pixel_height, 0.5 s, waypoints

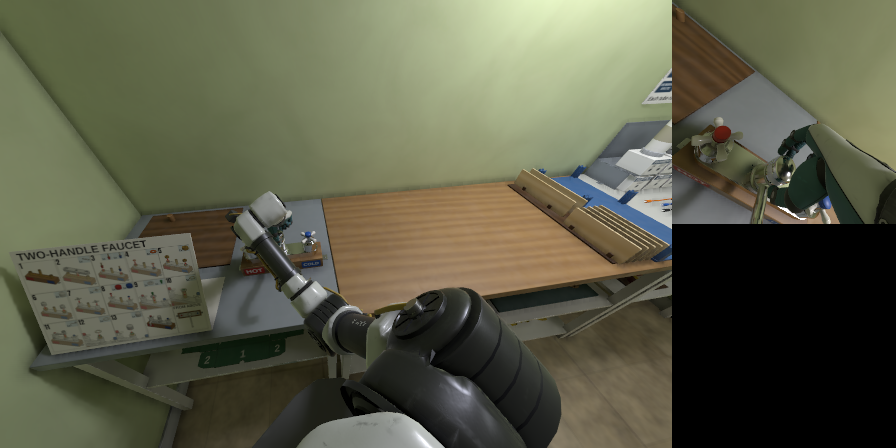R -197 546 541, 0 100 -1, -15 1 99, 45, tips 15 17 125, 24 77 125, 7 77 125, -10 40 64, -21 39 58. Base. Head -48 42. Camera 689, 0 67 74, 100 0 0

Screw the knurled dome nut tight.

R277235144500378500501t500500500i500500500m500500500r500500501l500500501 B500500500 E501500
